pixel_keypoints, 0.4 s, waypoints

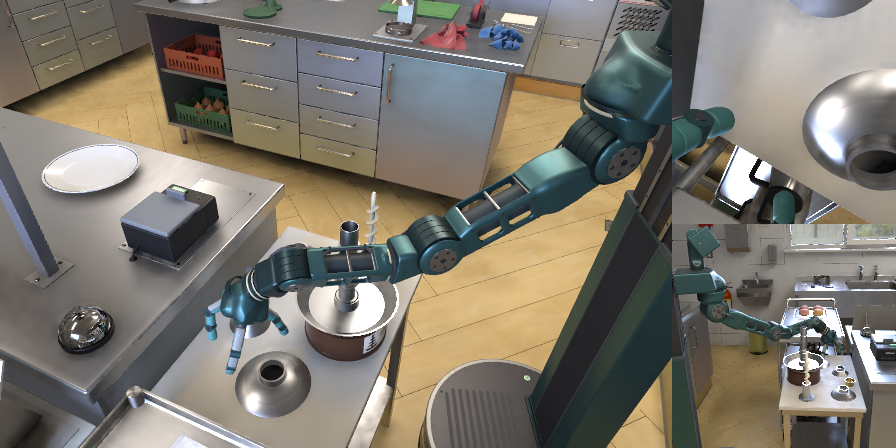R -205 245 975, -30 85 44, 87 43 -25, 129, tips 0 -50 151, 99 57 134, -47 27 153. Base. Camera 881, 2 -78 -62

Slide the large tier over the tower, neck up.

R434622458392649481444728453t500500500i500500500m500500500
